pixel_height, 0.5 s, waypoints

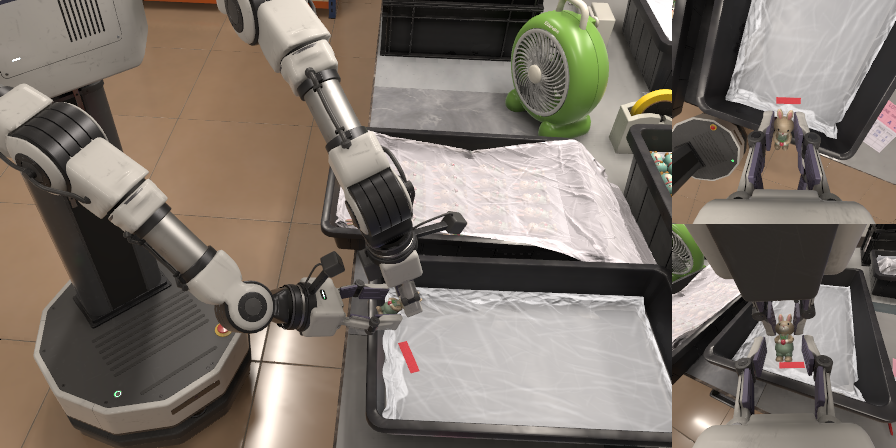R 71 751 576, 90 34 26, 28 0 -96, 46. L 106 741 585, 25 97 7, 28 0 -96, 25. Camera 890, 0 71 71, 100 0 0

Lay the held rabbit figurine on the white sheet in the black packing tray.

R371304146500500500510 L408293150500500500490
